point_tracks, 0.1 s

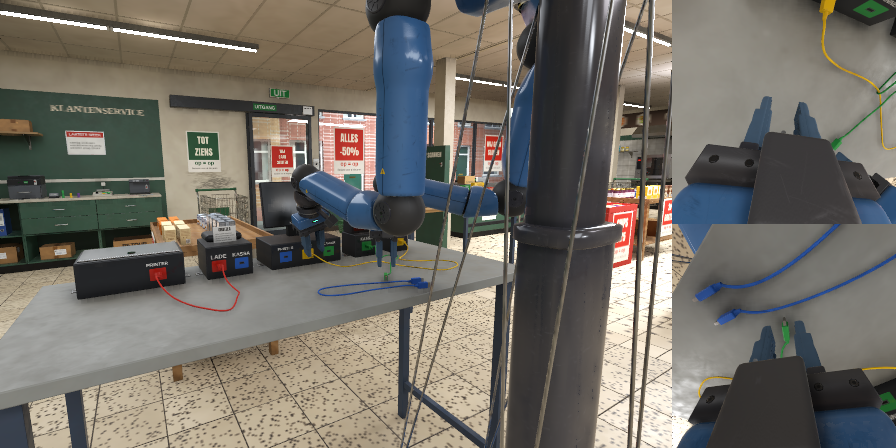R 144 109 1033, 2 99 15, -100 1 5, 28. L -63 71 1041, 6 84 54, 84 -33 42, 32. Base. Camera 320, -1 -99 -15
0: (385.4, 219.4, 1.015)
1: (393.7, 260.8, 1.032)
2: (376.9, 260.9, 1.034)
10: (309.1, 212.2, 0.976)
11: (320.9, 244.5, 1.052)
12: (305.3, 250.9, 1.031)
base: (0.000, 0.000, 0.000)

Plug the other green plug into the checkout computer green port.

0: (385.3, 223.0, 1.018)
1: (393.6, 264.2, 1.034)
2: (376.8, 264.3, 1.037)
10: (309.1, 212.2, 0.976)
11: (320.9, 244.5, 1.052)
12: (305.3, 251.0, 1.031)
